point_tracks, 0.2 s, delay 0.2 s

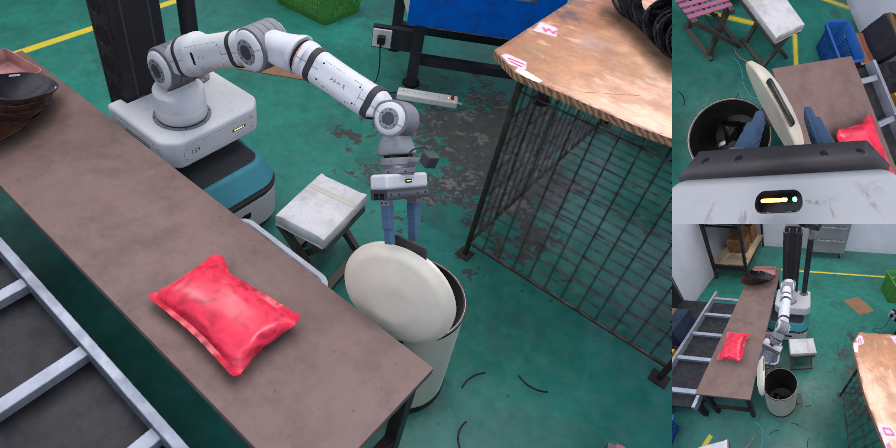R 127 24 1113, 5 99 9, -78 10 -62, 54. Camera 1403, 6 -71 -70
0: (398.0, 173.0, 1.102)
1: (413.9, 233.2, 1.136)
2: (386.9, 237.4, 1.090)

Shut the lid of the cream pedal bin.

0: (414.8, 170.8, 1.143)
1: (423.9, 230.2, 1.178)
2: (401.6, 231.9, 1.125)
